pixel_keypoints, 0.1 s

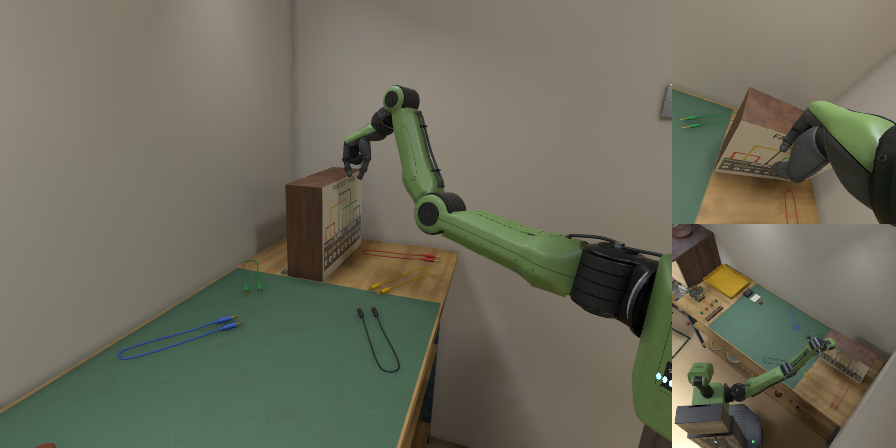R 51 -136 1084, -9 94 33, -75 -28 60, 9, tips 15 30 124, 15 63 125, 6 44 75, -10 40 66. Base. Camera 478, 1 -96 -28

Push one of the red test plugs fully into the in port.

R522378535527446527518442535t500500500i499501500m500500500r500500500 B500500500
